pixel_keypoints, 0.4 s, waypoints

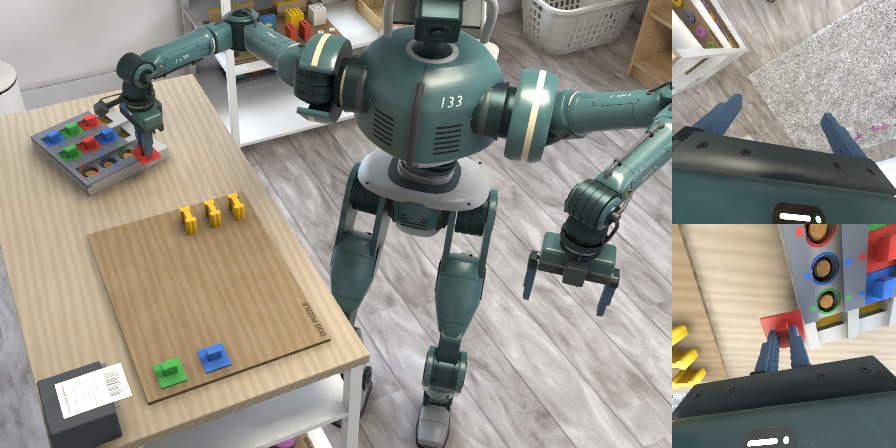R -434 -176 1878, -7 70 71, -64 -58 51, 15. L 378 125 1368, -2 74 67, 96 21 -20, 110. Base. Camera 2092, 2 -74 -67

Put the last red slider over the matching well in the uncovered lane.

R304293544313359544306349541 L741533500 B500500500
